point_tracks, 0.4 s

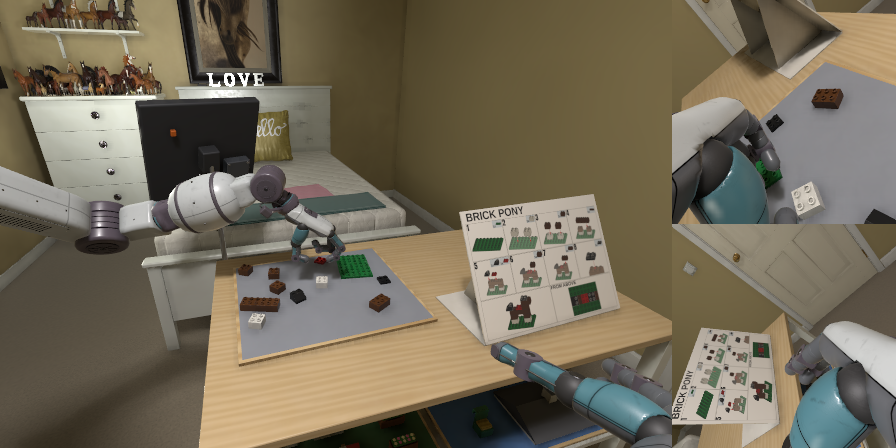R 250 158 365, -15 -15 98, 95 25 19, 119, tips 21 -14 152, 30 130 154, 6 130 155. L -50 105 919, 1 92 40, -100 4 -5, 27, tips 24 -26 133, 25 -91 135, 8 -55 92. Base. Camera 541, 0 -92 -40
0: (695.6, 459.6, 0.248)
1: (509.4, 355.2, 0.352)
2: (613.7, 377.3, 0.378)
3: (0.021, -0.014, 0.152)
4: (0.030, 0.130, 0.154)
5: (0.006, 0.130, 0.155)
10: (315.1, 221.2, 0.871)
11: (308.2, 261.5, 0.918)
12: (325.2, 260.7, 0.920)
13: (0.024, -0.026, 0.133)
14: (0.025, -0.091, 0.135)
15: (0.008, -0.055, 0.092)
base: (0.000, 0.000, 0.000)

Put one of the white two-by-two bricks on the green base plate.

0: (696.1, 460.1, 0.247)
1: (509.6, 355.5, 0.352)
2: (614.0, 377.5, 0.377)
10: (315.6, 223.8, 0.875)
11: (308.1, 263.8, 0.921)
12: (324.9, 263.3, 0.923)
14: (0.024, -0.091, 0.135)
15: (0.009, -0.055, 0.092)
